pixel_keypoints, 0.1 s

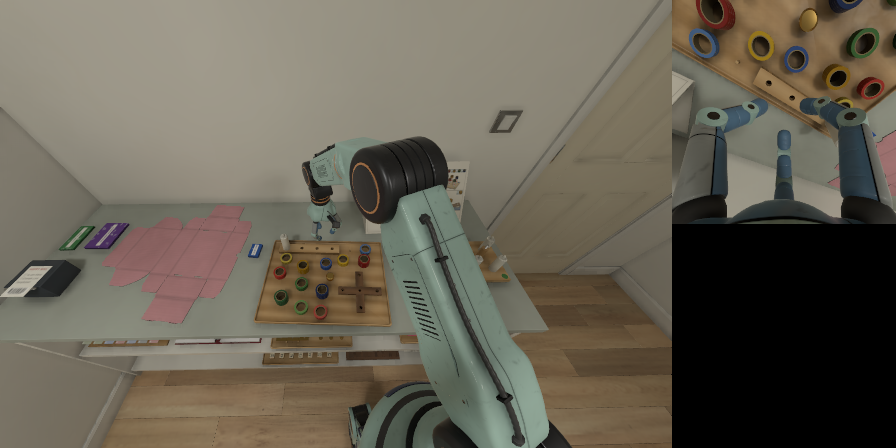R -45 26 805, 2 67 74, -100 4 -1, 43, tips 0 -30 146, 26 14 147, -25 15 146. Base. Head -8 48. Camera 766, 0 -67 -74

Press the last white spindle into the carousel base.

R468471509479507508465508507t500500500i500501500m500500500 B500500500
